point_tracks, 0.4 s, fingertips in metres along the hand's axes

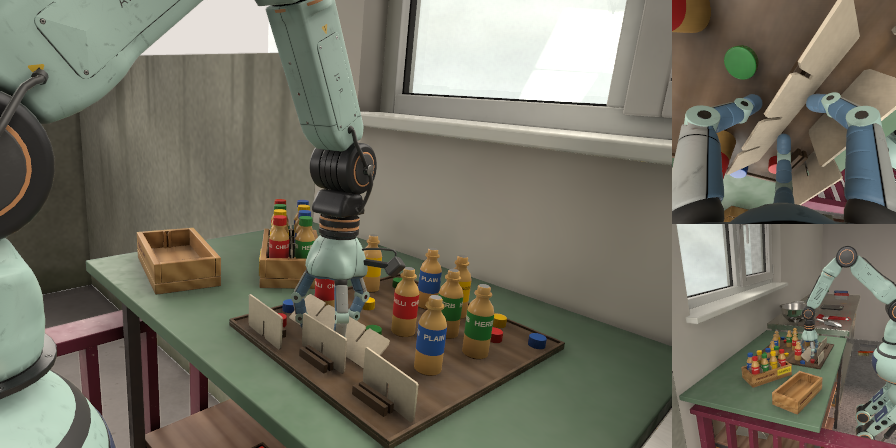R -7 163 777, -7 98 20, -75 8 -66, 56, tips 0 -35 147, 31 18 146, -31 18 147. Base. Camera 382, 6 -96 -26
0: (336.1, 253.2, 0.753)
1: (348.7, 323.2, 0.802)
2: (311.7, 333.9, 0.752)
3 thumb: (0.000, -0.035, 0.147)
4 index: (0.031, 0.018, 0.146)
5 middle: (-0.031, 0.018, 0.147)
base: (0.000, 0.000, 0.000)

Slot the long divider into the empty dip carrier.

0: (335.5, 253.4, 0.752)
1: (345.3, 324.2, 0.797)
2: (314.1, 333.2, 0.755)
3 thumb: (0.000, -0.029, 0.146)
4 index: (0.026, 0.015, 0.146)
5 middle: (-0.025, 0.015, 0.146)
